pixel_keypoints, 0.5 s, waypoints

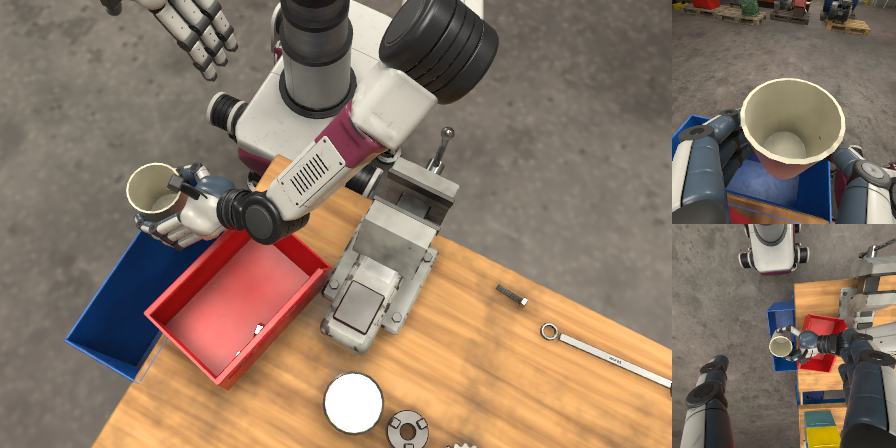R -201 -229 723, -1 34 94, 88 45 -15, 126, tips 0 -75 145, 23 74 147, 0 74 147, -23 74 147. L -272 -34 974, -82 -9 57, 32 -89 33, 74, tips 0 51 145, 23 -40 147, 0 -41 147, -23 -39 146. Camera 1053, 1 -34 -94

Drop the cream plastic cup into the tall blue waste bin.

R299116500 L383480527341441523321505528t500486500i500508499m500509499r500508499
